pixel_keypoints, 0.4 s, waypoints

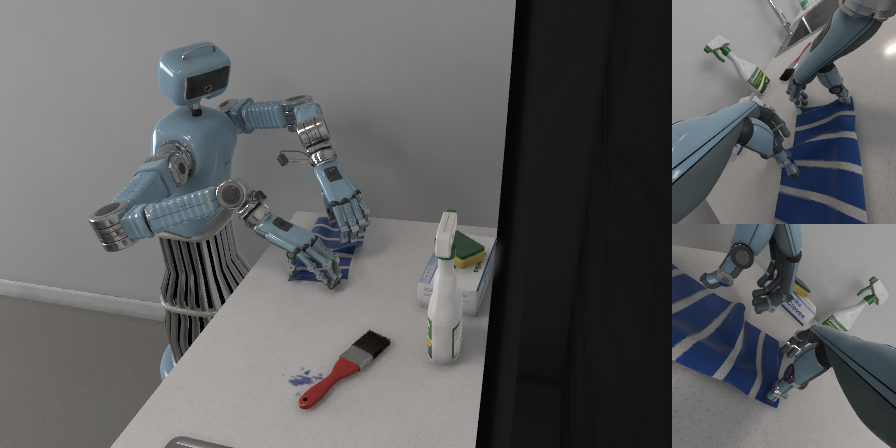R -64 112 1327, 2 89 46, 93 15 -32, 87, tips 19 52 131, 25 155 127, 7 154 127, -11 156 122, -28 155 104. L 7 13 1401, 5 79 60, -42 -53 74, 59, tips 16 -51 128, 25 -127 127, 7 -127 127, -11 -128 123, -27 -131 106. Camera 758, -8 -87 -49

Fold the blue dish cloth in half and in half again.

R468508504446570506497584500t497467494i500500500m500501500r500500500l500502499 L499444500495492502510522498t500500500i500500500m500500500r500500500l500500500
